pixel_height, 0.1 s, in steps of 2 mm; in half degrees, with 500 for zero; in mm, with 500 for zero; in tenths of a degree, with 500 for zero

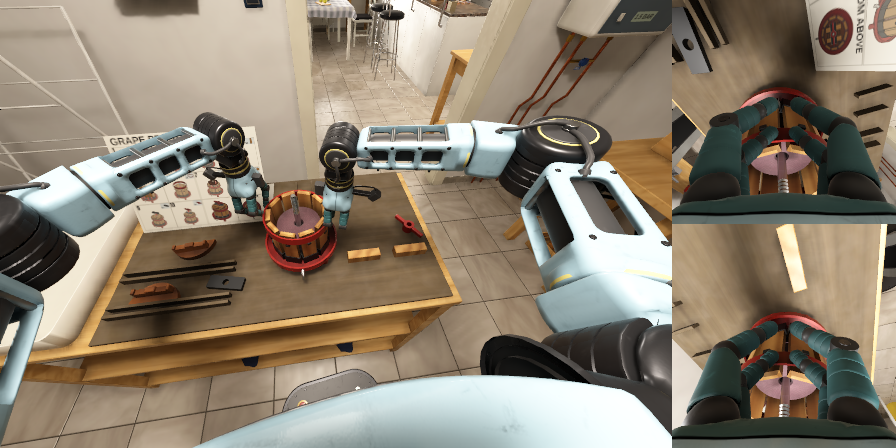R 5 452 369, -1 100 7, -18 6 -98, 12, tips 19 -14 131, 19 14 131, -19 14 131, -19 -14 131. L -213 450 409, 3 100 6, 17 -7 98, 12, tips 19 14 131, 19 -14 131, -19 -14 131, -19 14 131. Base. Camera 1462, 0 79 62, 100 0 0

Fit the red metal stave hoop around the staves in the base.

R335218506500500501499t500500500i500500500m500500499r500500500 L258207505500500499501t500500500i500500500m500501500r500500499 B500500500
